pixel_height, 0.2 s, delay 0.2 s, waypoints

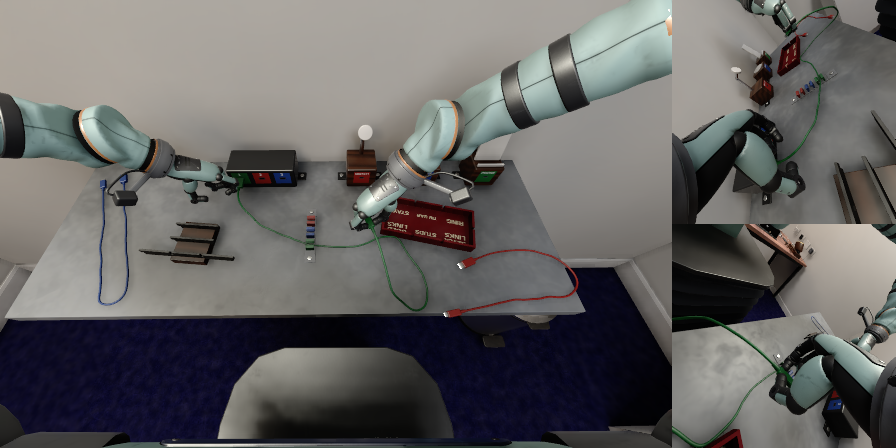R 62 414 240, 0 100 1, -93 0 -36, 0, tips 15 31 88, 15 49 92, 5 37 53. L -243 433 317, 0 100 -1, -94 0 -35, 21, tips 13 -16 90, 14 -62 91, 5 -36 62. Base. Head 0 50. Camera 515, 0 86 51, 100 0 0

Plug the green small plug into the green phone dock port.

R386183165501511500500t502519487i505479482m500500500 L218197082500500500499t500500500i500500500m500500500 B500499500
